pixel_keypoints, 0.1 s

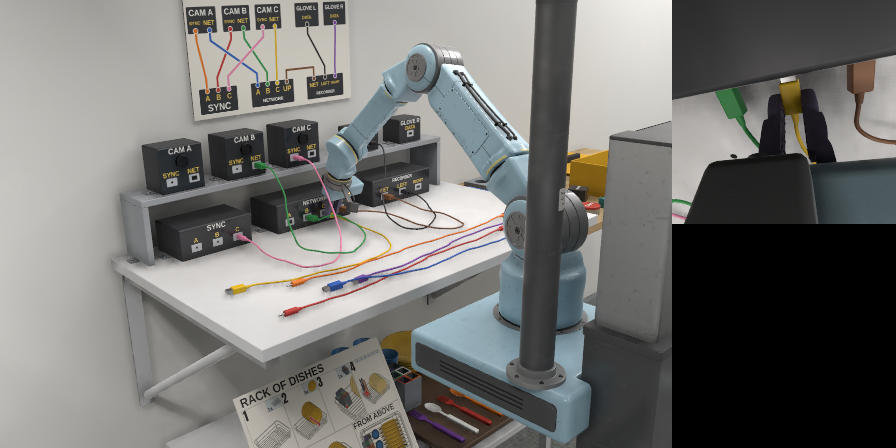R -18 -30 1767, -22 78 58, 77 -23 60, 15. Base. Camera 1401, -4 -95 -30

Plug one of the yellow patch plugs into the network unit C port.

R502423503488481505493479500 B500500500
